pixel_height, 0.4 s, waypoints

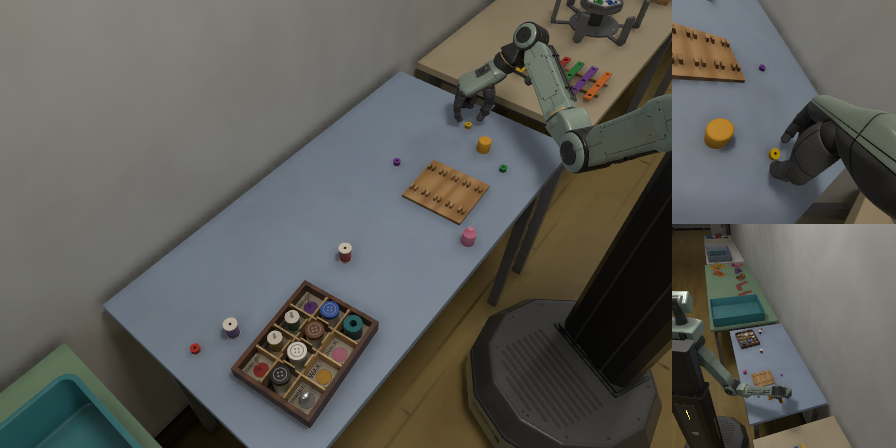R 351 987 1208, 0 100 0, -100 0 -1, 22, tips 19 28 149, 20 85 150, 8 52 89, -13 49 80. Base. Camera 1025, -3 77 64, 100 4 0

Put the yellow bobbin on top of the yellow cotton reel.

R468120021501500501492t500505500i500493500m500500500r500500499 B500500500
